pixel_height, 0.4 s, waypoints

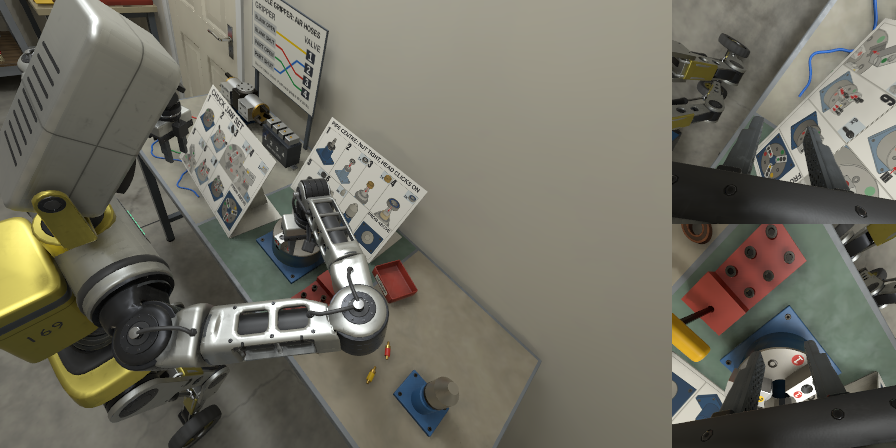R 51 658 454, 0 100 1, -96 0 -29, 43. L -324 607 687, 0 100 0, 41 0 91, 43. Base. Camera 820, 17 75 63, 98 -21 0

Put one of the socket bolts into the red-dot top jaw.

R301257142500500500484 L176152212 B500500500
